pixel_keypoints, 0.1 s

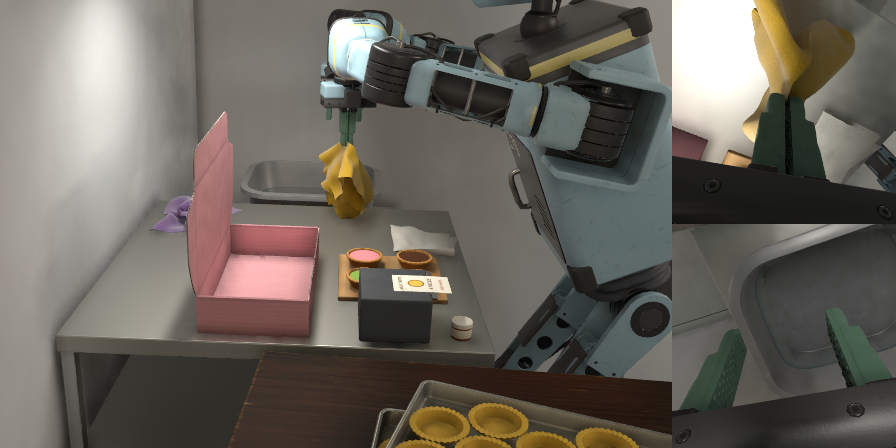R 19 -259 1810, -4 94 35, -99 -7 10, 60. L 23 -179 1621, -3 94 35, 97 -5 22, 2. Base. Camera 580, 3 -94 -35

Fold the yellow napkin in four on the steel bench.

R509261500 L512289500514373500507373500
